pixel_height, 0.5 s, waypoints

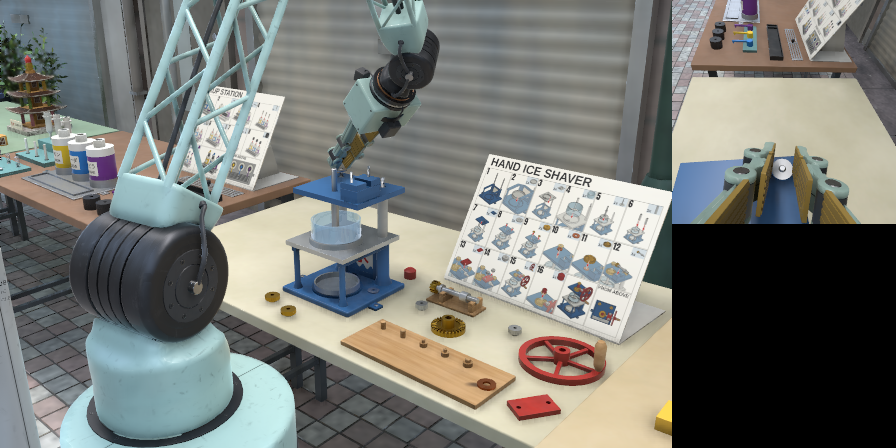R 3 408 1523, -40 71 58, 83 0 56, 23. Base. Camera 686, -1 35 94, 100 3 0

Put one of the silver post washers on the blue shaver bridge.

R341162268500500500494 B500500500
